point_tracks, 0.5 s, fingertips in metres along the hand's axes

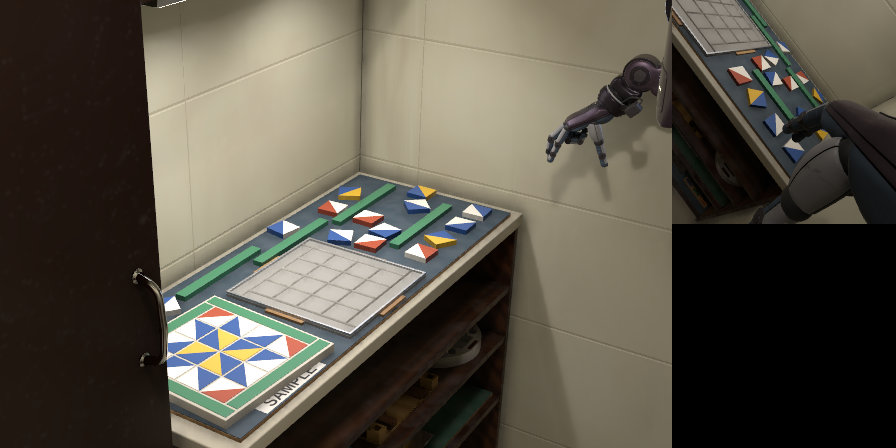R 461 -124 1973, -1 90 43, -96 -13 25, 81, tips 13 -11 103, 20 89 104, 5 90 105, -9 33 58, -18 32 51. Base. Camera 933, 1 -90 -43
0: (583.5, 98.1, 1.922)
1: (603.3, 161.2, 1.961)
2: (549.6, 155.2, 1.986)
3 thumb: (0.013, -0.011, 0.103)
4 index: (0.020, 0.089, 0.104)
5 middle: (0.005, 0.090, 0.105)
6 ring: (-0.009, 0.033, 0.058)
7 little: (-0.018, 0.032, 0.051)
base: (0.000, 0.000, 0.000)

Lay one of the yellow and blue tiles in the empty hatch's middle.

0: (580.5, 125.8, 1.945)
1: (600.3, 187.5, 1.984)
2: (547.3, 181.3, 2.009)
3 thumb: (0.013, -0.010, 0.103)
6 ring: (-0.009, 0.033, 0.056)
7 little: (-0.018, 0.032, 0.050)
